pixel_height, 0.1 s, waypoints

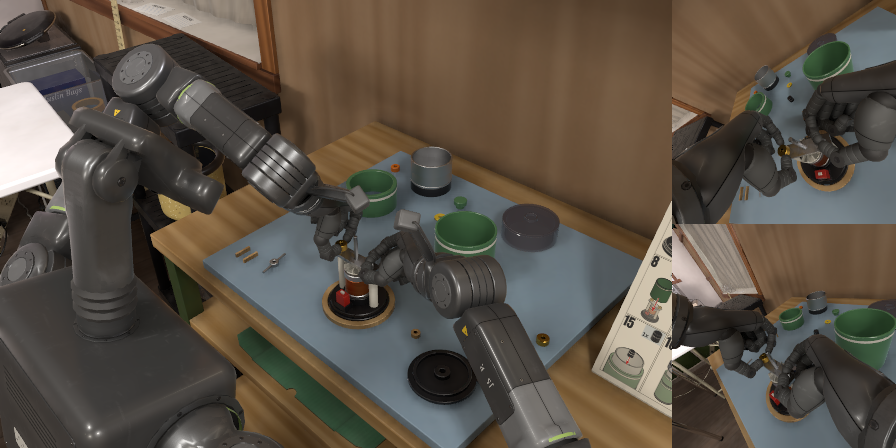R 1 640 768, -77 57 29, 35 -1 94, 0, tips 19 40 105, 19 53 105, 7 44 65, -10 42 59, -22 40 53. L -32 637 810, 0 100 0, -51 0 -86, 7, tips 19 -32 106, 18 -65 108, 7 -44 70, -10 -41 63, -21 -40 56. Base. Camera 745, -4 59 81, 100 6 0

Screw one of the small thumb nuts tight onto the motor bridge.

R363272098499500501501t498499501i499501502m500500500r500500501l501500501 L339249109500502500493t498491497i501510497m500500500r500500500l500500499 B500500500
